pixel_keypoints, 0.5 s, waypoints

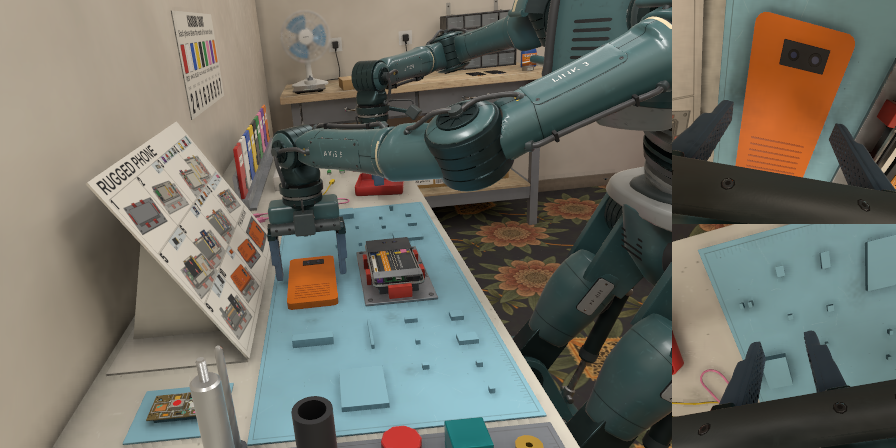R 89 -101 1142, 10 93 35, 3 35 -94, 40. L -42 75 896, 9 93 35, 99 -11 2, 95. Base. Camera 408, -9 -93 -35

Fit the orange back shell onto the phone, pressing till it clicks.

R536345500539423500542434500 L467474504509568504441579504 B500500500
